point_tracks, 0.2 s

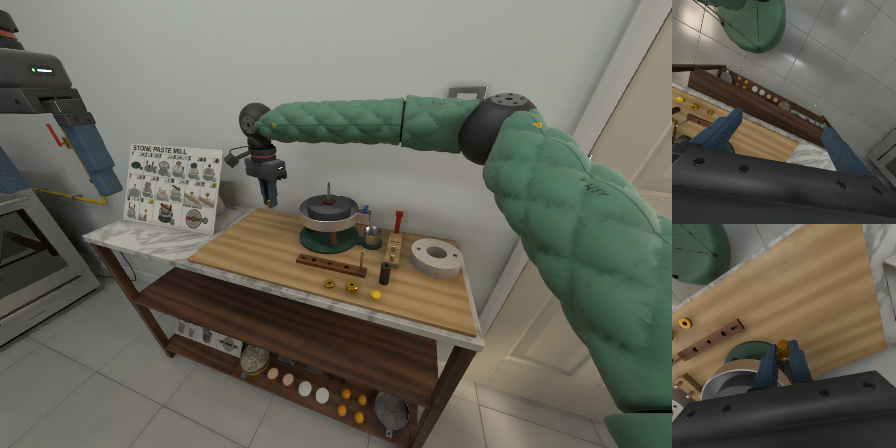R -191 -67 652, -1 86 51, -84 -29 47, 16. L -321 -48 258, 0 86 51, -100 -3 5, 110. Camera 446, 0 -86 -51
0: (263.1, 158.5, 0.591)
1: (273.8, 201.5, 0.644)
2: (265.1, 198.5, 0.661)
10: (-28.6, 51.1, 0.197)
11: (5.3, 180.0, 0.262)
12: (110.4, 182.7, 0.255)

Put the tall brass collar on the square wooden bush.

0: (279.6, 146.6, 0.589)
1: (287.1, 190.1, 0.646)
2: (282.0, 188.6, 0.655)
10: (-29.0, 51.0, 0.197)
11: (5.0, 179.9, 0.262)
12: (110.3, 182.7, 0.255)
